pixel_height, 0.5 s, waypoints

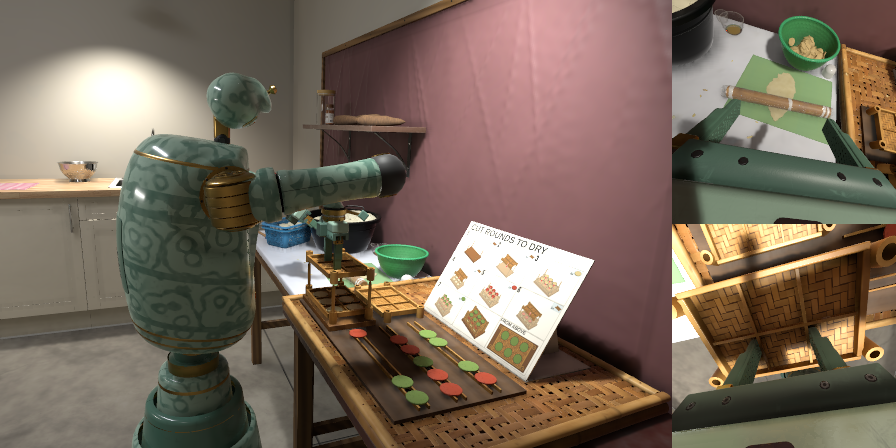R 0 370 1202, 0 100 -2, 36 -2 -93, 63. L -61 359 1586, 70 64 31, 40 1 -92, 110. Base. Camera 563, 1 21 98, 100 -3 0

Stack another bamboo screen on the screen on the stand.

R331266176500500500490 L316226203 B500500500
